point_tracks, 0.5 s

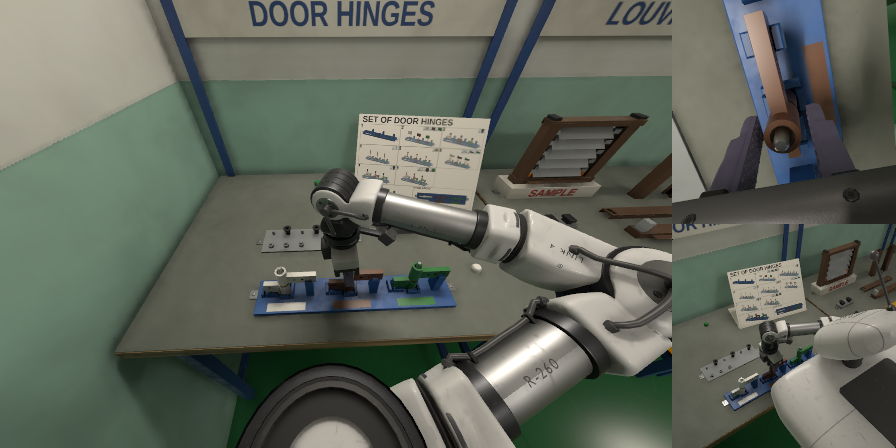R 29 112 512, 13 71 69, 4 69 -72, 37. Base. Camera 520, 0 -72 -69
0: (342.1, 236.8, 0.429)
1: (346.9, 261.8, 0.532)
2: (348.8, 282.9, 0.492)
base: (0.000, 0.000, 0.000)

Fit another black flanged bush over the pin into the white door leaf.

0: (342.2, 230.2, 0.417)
1: (347.2, 257.1, 0.520)
2: (349.1, 278.3, 0.479)
